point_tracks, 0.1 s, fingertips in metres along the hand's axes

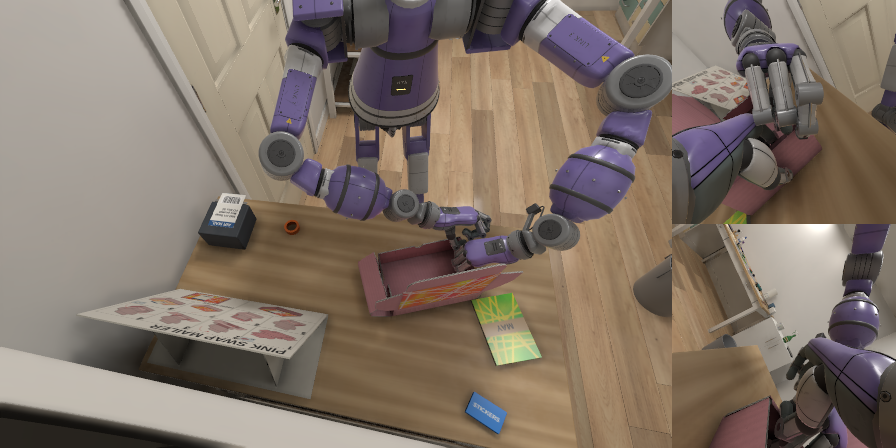R 343 43 828, 55 73 41, 83 -48 -28, 17, tips 11 26 106, 17 73 107, 6 44 74, -10 40 66. L 335 102 844, -3 52 85, 100 4 1, 7, tips 14 -42 124, 21 -66 125, 4 -63 125, -13 -60 120. Base. Camera 828, -10 -53 -84
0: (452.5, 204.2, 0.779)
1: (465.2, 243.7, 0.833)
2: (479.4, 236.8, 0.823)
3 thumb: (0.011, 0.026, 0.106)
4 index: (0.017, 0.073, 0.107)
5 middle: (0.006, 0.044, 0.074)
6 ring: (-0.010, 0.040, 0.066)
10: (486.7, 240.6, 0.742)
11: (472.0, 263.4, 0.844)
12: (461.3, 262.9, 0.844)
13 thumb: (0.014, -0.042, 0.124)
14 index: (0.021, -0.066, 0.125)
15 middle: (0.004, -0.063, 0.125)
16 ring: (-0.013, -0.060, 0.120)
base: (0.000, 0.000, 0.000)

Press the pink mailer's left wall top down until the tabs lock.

0: (450.3, 209.7, 0.792)
1: (461.1, 248.8, 0.849)
2: (479.8, 239.7, 0.833)
3 thumb: (0.021, 0.011, 0.107)
4 index: (0.016, 0.073, 0.108)
6 ring: (-0.010, 0.040, 0.065)
10: (487.2, 241.4, 0.741)
11: (470.9, 264.0, 0.843)
12: (463.1, 263.7, 0.843)
13 thumb: (0.015, -0.045, 0.122)
14 index: (0.021, -0.064, 0.125)
15 middle: (0.004, -0.062, 0.124)
16 ring: (-0.012, -0.059, 0.119)
